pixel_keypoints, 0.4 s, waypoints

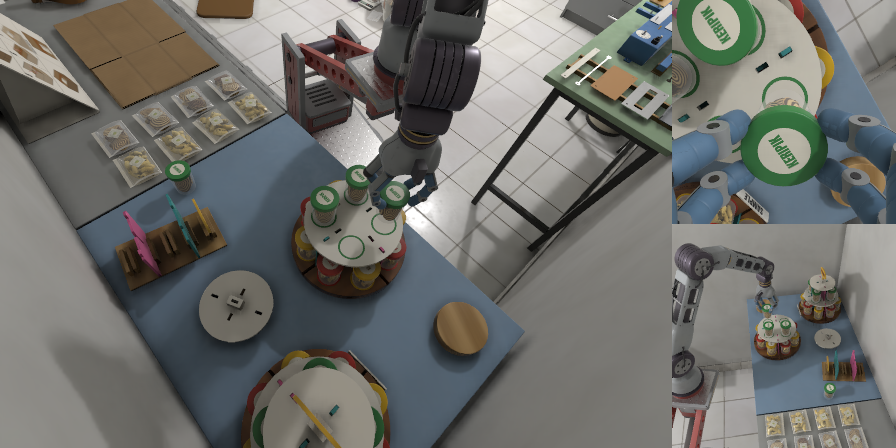R 109 -57 649, -7 50 87, 99 -10 14, 41, tips 19 -28 146, 18 29 146, -18 28 146, -18 -28 146. Base. Camera 1543, 7 -49 -87

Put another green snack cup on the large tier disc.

R568411564542472555564469552t500509497i500486496m500486496r500514496 B500500500
